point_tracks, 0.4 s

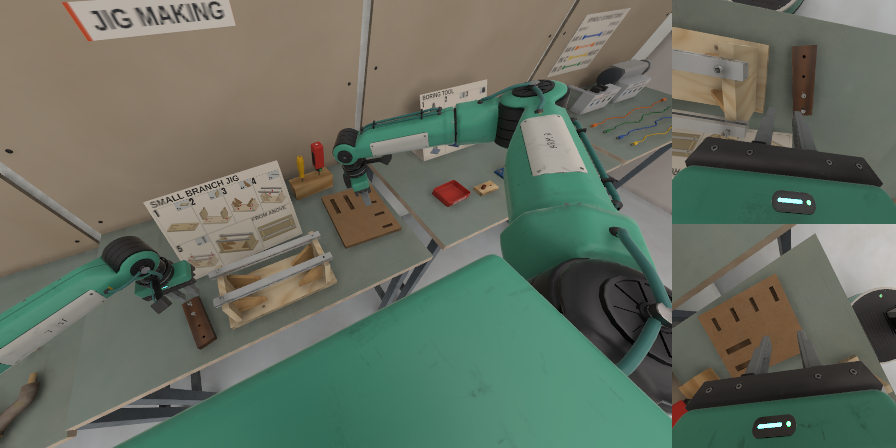R 101 -89 765, 34 55 76, 9 79 -61, 38. L -404 192 629, 3 59 80, -91 35 -23, 26. Base. Camera 766, 0 -62 -79
0: (355.8, 170.0, 0.673)
1: (363.9, 190.0, 0.782)
2: (366.9, 202.6, 0.747)
10: (159.4, 275.1, 0.533)
11: (178.7, 296.7, 0.624)
12: (196.3, 289.6, 0.634)
base: (0.000, 0.000, 0.000)

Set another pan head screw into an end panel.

0: (355.6, 169.9, 0.674)
1: (363.8, 190.0, 0.784)
2: (366.8, 202.5, 0.748)
10: (160.6, 292.8, 0.581)
11: (176.6, 311.5, 0.670)
12: (193.3, 304.7, 0.682)
